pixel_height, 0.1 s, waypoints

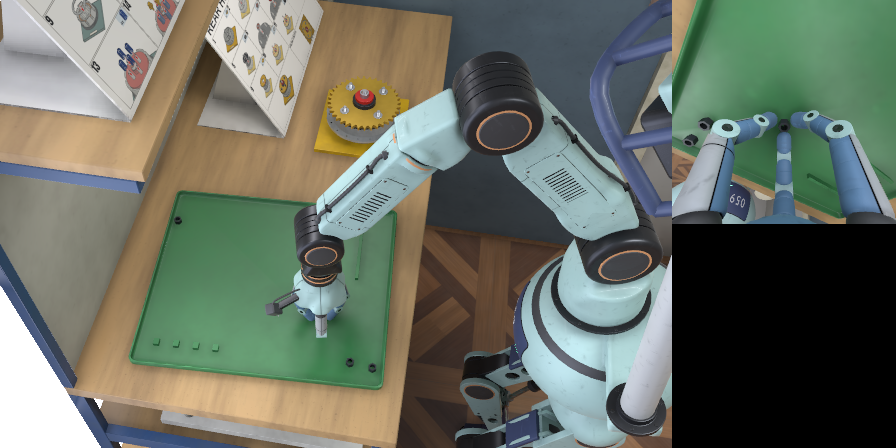R -14 1236 701, 1 100 0, -5 0 100, 19, tips 0 -18 147, 15 9 147, -15 9 146. Base. Camera 1255, 1 81 59, 100 -1 0

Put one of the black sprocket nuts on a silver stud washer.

R320318019500500500495t500505500i496497500m504498500 B500499500
